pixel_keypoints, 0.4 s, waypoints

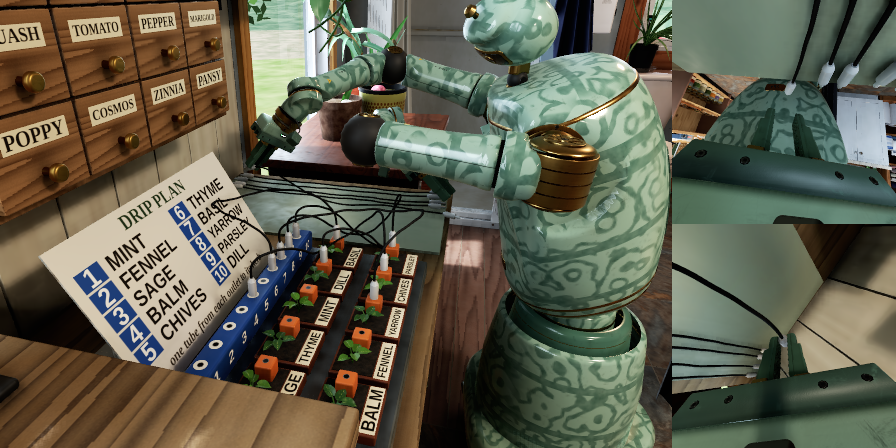R -202 -149 1170, -62 70 34, -63 -20 -75, 11. L 257 -73 1105, 64 77 -4, 51 -39 77, 26. Base. Camera 463, -1 -90 -44

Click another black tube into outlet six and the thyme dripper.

R446352500420410496415407504 L576395501612449501605460501 B500500500
